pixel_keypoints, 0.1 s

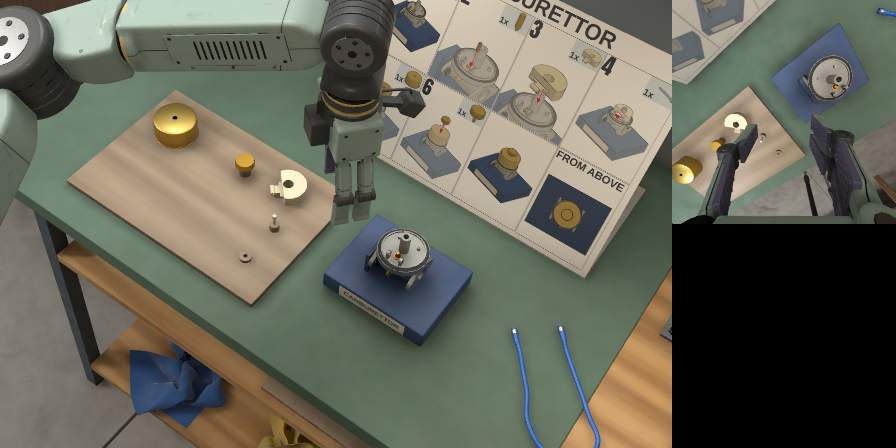R 6 -46 1128, -6 59 80, 29 78 -55, 66. Base. Camera 1014, 6 -60 -80

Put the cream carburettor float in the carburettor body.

R487321540475383537489461537 B500500500
